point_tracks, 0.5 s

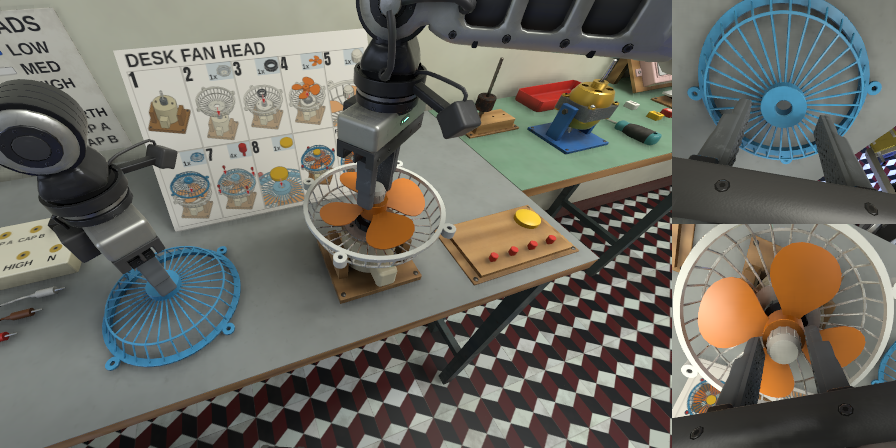R 52 -46 390, 0 68 73, -60 58 -54, 37. L -247 63 393, 0 68 73, 75 49 -45, 57. Base. Head 2 47. Camera 413, 0 -68 -73
0: (385.4, 99.6, 0.302)
1: (385.1, 178.1, 0.405)
2: (362.5, 200.2, 0.375)
10: (99.4, 205.2, 0.306)
11: (165.6, 286.7, 0.376)
12: (139.1, 254.8, 0.411)
base: (0.000, 0.000, 0.000)
head: (0.042, 0.821)

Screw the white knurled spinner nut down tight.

0: (385.9, 100.0, 0.302)
1: (363.6, 176.9, 0.407)
2: (386.1, 201.9, 0.373)
10: (99.6, 205.0, 0.305)
11: (165.8, 286.5, 0.376)
12: (139.2, 254.6, 0.410)
head: (0.039, 0.821)
